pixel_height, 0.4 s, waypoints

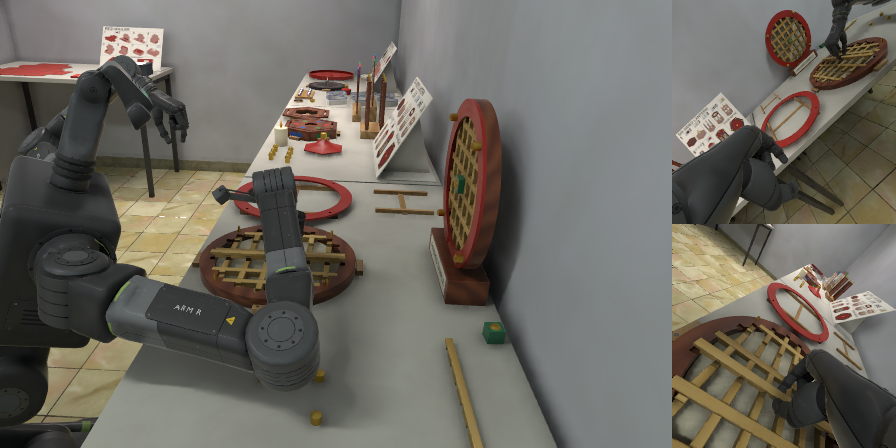R -105 505 935, 1 100 5, 4 -5 100, 1, tips 15 35 124, 16 57 126, 6 45 63, -10 43 56, -21 41 52. L -437 393 1383, 17 99 -4, -96 17 21, 15, tips 15 -26 124, 15 -69 125, 6 -43 74, -10 -40 66, -22 -39 59. Base. Camera 547, 1 42 91, 100 -4 0

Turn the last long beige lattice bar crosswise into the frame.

R276253040500500499499t501510497i502491497r500500500l501499501 L174138154500500500501t500500500i500500500m500500500r500500500l501500499 B500500500
